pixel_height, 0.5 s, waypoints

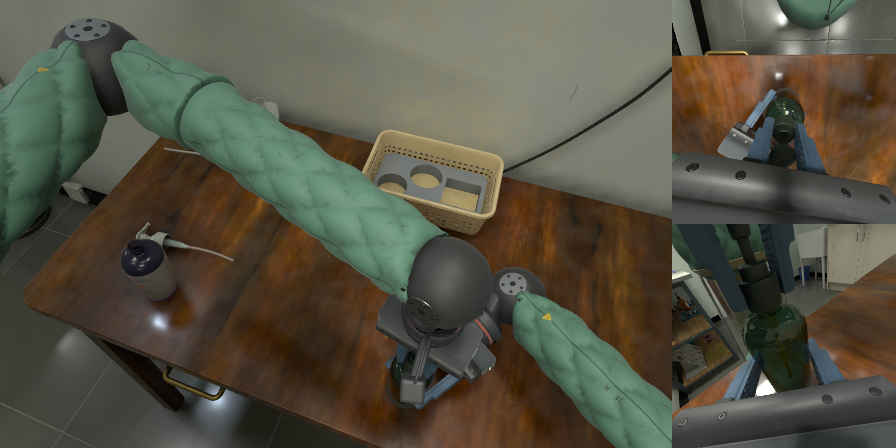R 106 672 218, -80 31 -52, -54 0 84, 57. L 108 587 219, 1 100 0, -83 1 56, 27. Base. Camera 722, 0 79 61, 100 0 0

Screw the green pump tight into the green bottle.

R407381050500500500494 L415359135501623501473 B500500500
